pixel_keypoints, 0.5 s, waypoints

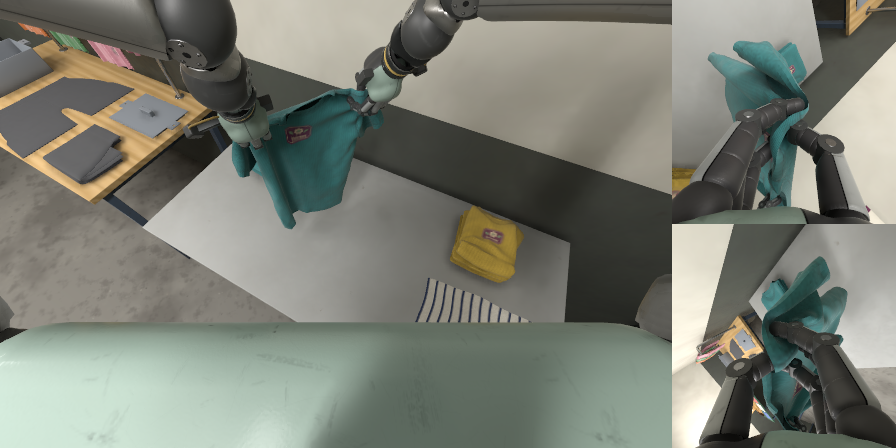R 56 -291 574, -34 -2 94, 34 93 14, 0, tips 0 3 140, 23 -6 142, 0 16 150, -23 -8 140. L -177 -199 521, -15 -10 98, -35 -93 -15, 0, tips 0 2 143, 23 12 141, 0 -13 150, -23 9 142. Base. Head 0 60. Camera 1646, 0 -49 -87

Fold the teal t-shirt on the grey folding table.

R548272499521309499524321499t500512493i500500500m500476490r500501501 L405329500415350499420369501t500482488i500500501m500523490r500504498 B500500500 E500499
